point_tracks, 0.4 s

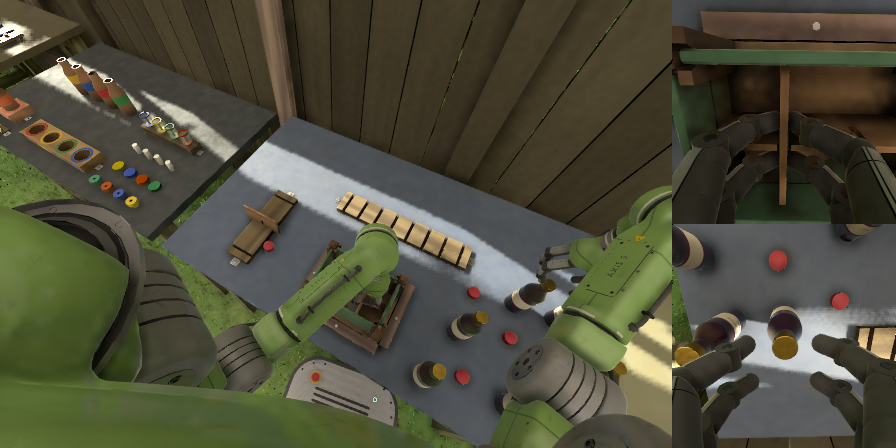R 497 121 634, 0 52 85, -87 -43 26, 46, tips 19 -31 147, 18 31 147, -18 31 147, -18 -31 147. L 76 177 741, 1 52 85, -86 -43 27, 0, tips 19 7 146, 18 -8 146, -18 -8 146, -18 8 146. Base. Camera 803, 0 -52 -85
0: (603.1, 254.6, 0.532)
1: (576.0, 285.2, 0.626)
2: (544.0, 270.8, 0.643)
3: (0.019, -0.031, 0.147)
4: (0.018, 0.031, 0.147)
5: (-0.018, 0.031, 0.147)
6: (-0.018, -0.031, 0.147)
10: (368.8, 274.4, 0.639)
11: (361.1, 289.8, 0.744)
12: (368.0, 293.6, 0.738)
13: (0.019, 0.007, 0.146)
14: (0.018, -0.008, 0.146)
15: (-0.018, -0.008, 0.146)
16: (-0.018, 0.008, 0.146)
base: (0.000, 0.000, 0.000)

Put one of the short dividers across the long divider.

0: (603.2, 254.6, 0.532)
1: (576.1, 285.2, 0.626)
2: (544.1, 270.8, 0.643)
5: (-0.018, 0.031, 0.146)
6: (-0.018, -0.030, 0.147)
10: (368.7, 274.6, 0.639)
11: (360.1, 289.5, 0.745)
12: (368.8, 294.3, 0.738)
13: (0.019, 0.011, 0.146)
14: (0.018, -0.012, 0.146)
15: (-0.018, -0.011, 0.146)
16: (-0.018, 0.011, 0.146)
